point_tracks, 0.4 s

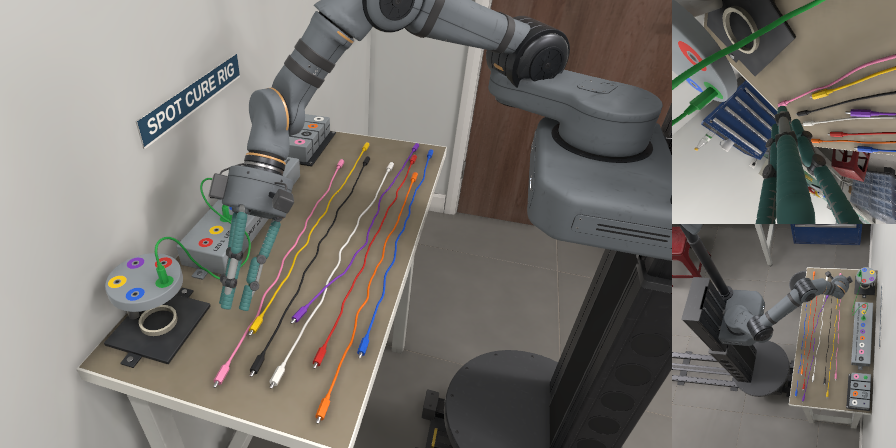R -157 115 754, -22 97 -5, 21 10 97, 23. Base. Camera 632, -1 -80 -61
0: (249.9, 221.9, 0.761)
1: (226.0, 299.1, 0.733)
2: (237.6, 297.8, 0.775)
base: (0.000, 0.000, 0.000)

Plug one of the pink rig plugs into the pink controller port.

0: (245.8, 236.3, 0.770)
1: (222.6, 313.2, 0.738)
2: (234.5, 312.2, 0.779)
